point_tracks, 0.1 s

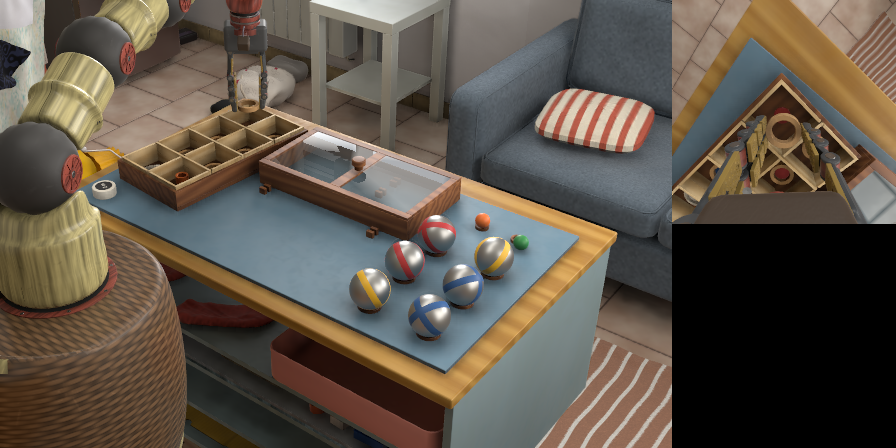R -196 -278 2175, -1 84 54, 100 -3 7, 46. Base. Camera 1045, 0 -84 -54
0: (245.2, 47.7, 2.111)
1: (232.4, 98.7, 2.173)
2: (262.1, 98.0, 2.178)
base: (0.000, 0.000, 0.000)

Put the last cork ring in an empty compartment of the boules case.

0: (243.1, 51.1, 2.121)
1: (231.8, 101.5, 2.184)
2: (258.8, 101.0, 2.187)
